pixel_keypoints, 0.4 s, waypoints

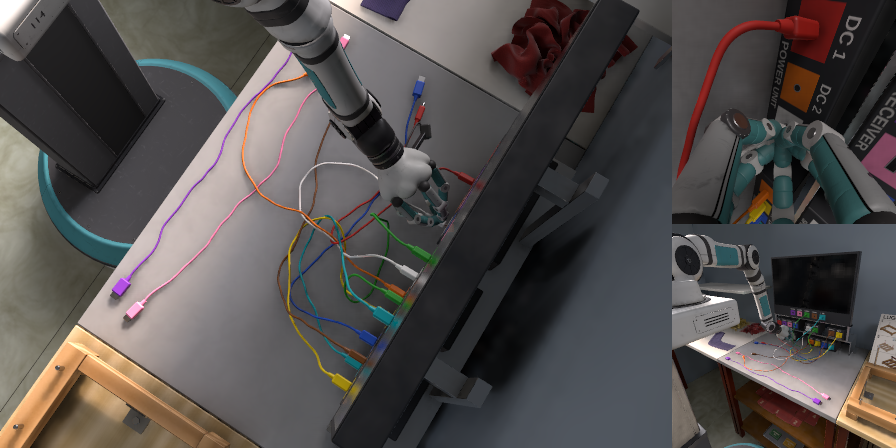R 180 -14 1262, 59 66 46, -3 59 -80, 5, tips 0 -18 144, 3 -5 142, 6 5 144, -4 3 143, -15 0 145. Base. Camera 1274, 1 -22 -98

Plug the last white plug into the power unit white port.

R564420497600482499602496496t500499500i501500500m500501500r500501500l499500500 B500500500
